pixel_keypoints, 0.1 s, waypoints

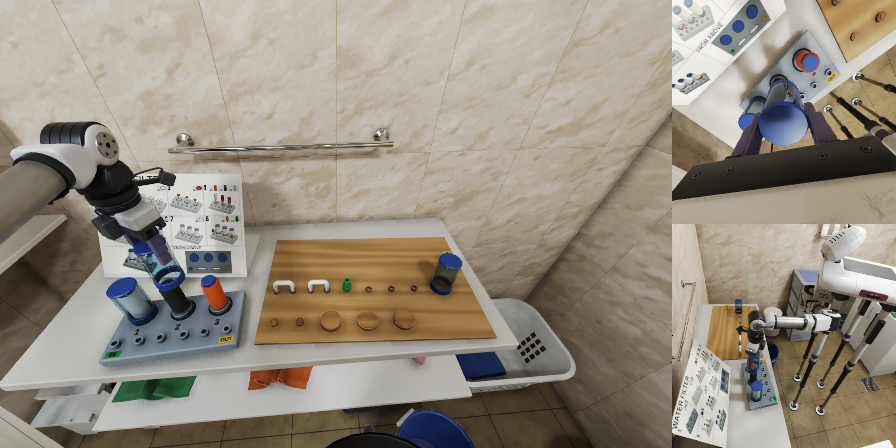R -367 59 517, 0 77 64, 92 25 -31, 55. Base. Head 20 39. Camera 1427, 0 -78 -63

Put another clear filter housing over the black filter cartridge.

R278474506298540498323551513 B500500500
